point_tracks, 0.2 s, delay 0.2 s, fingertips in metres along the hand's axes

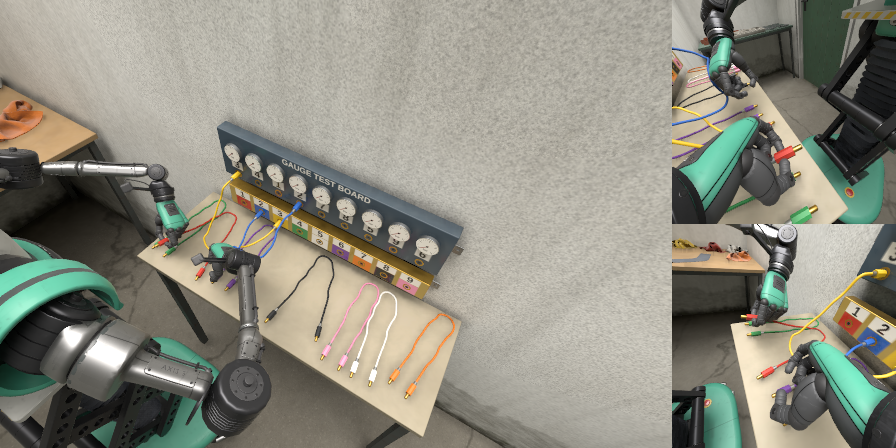R -368 135 991, -51 63 58, -30 -77 57, 15, tips 17 26 107, 17 68 108, 6 44 74, -10 40 66, -21 39 59. L -536 64 1056, -37 82 44, -77 -53 35, 3, tips 18 -35 105, 18 -60 106, 6 -46 62, -11 -43 55, -22 -42 50. Base. Camera 967, 8 -63 -77
0: (222.6, 244.4, 0.921)
1: (210.3, 273.9, 0.981)
2: (209.2, 263.9, 1.001)
3 thumb: (0.017, 0.026, 0.107)
4 index: (0.017, 0.068, 0.108)
5 middle: (0.006, 0.044, 0.074)
6 ring: (-0.010, 0.040, 0.066)
7 little: (-0.021, 0.039, 0.059)
10: (169.8, 211.4, 1.004)
11: (161.7, 241.4, 1.060)
12: (166.0, 245.4, 1.052)
13 thumb: (0.018, -0.035, 0.105)
14 index: (0.018, -0.060, 0.106)
15 middle: (0.006, -0.046, 0.062)
16 ring: (-0.011, -0.043, 0.055)
17 little: (-0.022, -0.042, 0.050)
base: (0.000, 0.000, 0.000)

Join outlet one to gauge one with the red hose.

0: (225.0, 240.4, 0.933)
1: (211.4, 264.4, 1.004)
2: (214.4, 254.8, 1.025)
4 index: (0.017, 0.068, 0.107)
6 ring: (-0.010, 0.040, 0.067)
7 little: (-0.020, 0.040, 0.060)
10: (169.8, 211.4, 1.004)
11: (162.0, 241.6, 1.060)
12: (165.8, 245.1, 1.053)
13 thumb: (0.020, -0.047, 0.099)
14 index: (0.020, -0.049, 0.100)
17 little: (-0.022, -0.043, 0.049)
